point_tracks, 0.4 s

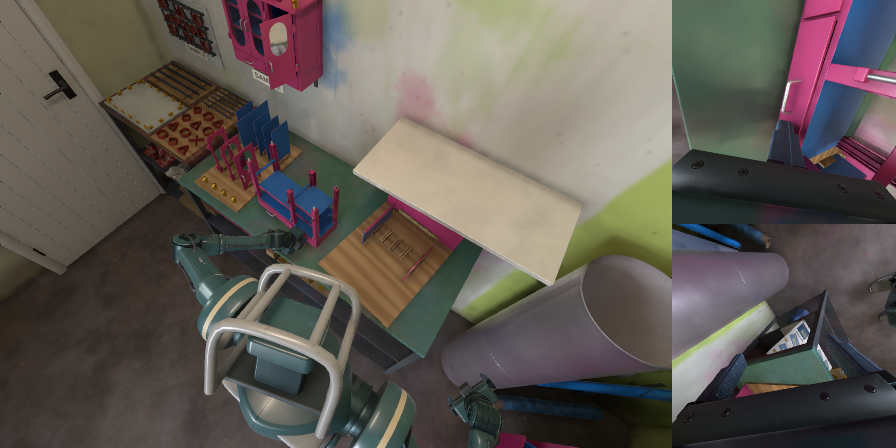R 402 505 954, 21 17 96, -79 61 6, 110. L -139 68 1335, 36 2 93, 54 -82 -19, 0. Base. Camera 1234, 3 -51 -86
0: (475.2, 403.1, 0.839)
1: (483.8, 375.7, 0.950)
2: (449.2, 400.4, 0.958)
10: (288.4, 239.6, 1.223)
11: (303.7, 237.0, 1.333)
12: (301.2, 240.8, 1.337)
base: (0.000, 0.000, 0.000)

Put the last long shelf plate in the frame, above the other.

10: (284.9, 245.0, 1.165)
11: (303.2, 239.2, 1.272)
12: (295.9, 247.5, 1.283)
